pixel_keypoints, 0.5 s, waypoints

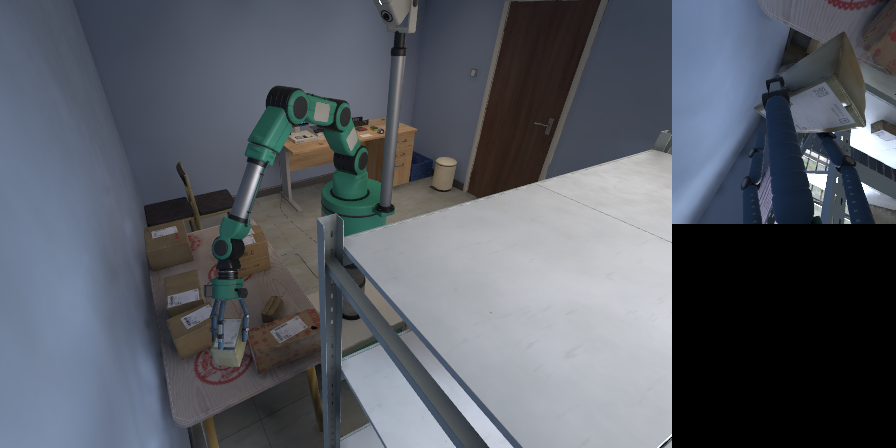R -348 374 1079, 0 100 -8, -1 8 100, 97. Camera 1190, 0 -85 -53

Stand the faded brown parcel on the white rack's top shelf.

R389558370385627366395617371
